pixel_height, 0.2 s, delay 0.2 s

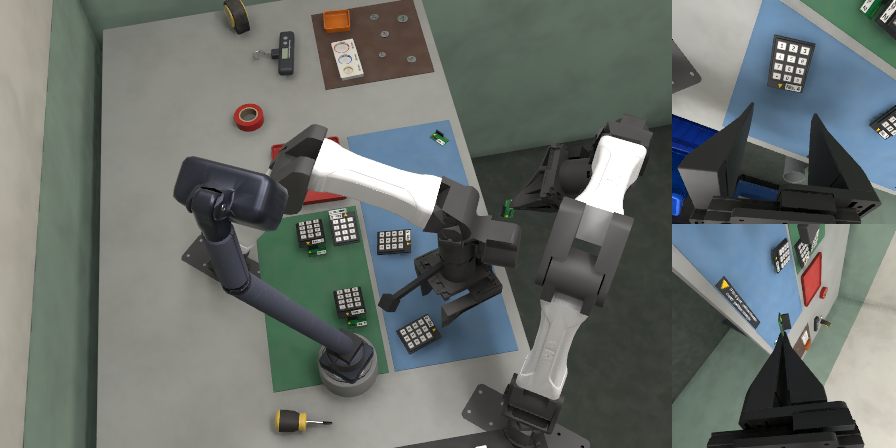R 210 1158 802, -73 56 38, -61 -79 -2, 1. L 66 1240 659, 5 100 -2, -42 4 91, 66. Camera 1316, -7 83 56, 100 8 0

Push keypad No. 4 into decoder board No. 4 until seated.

R516204159500500499499 L428317047500499510500
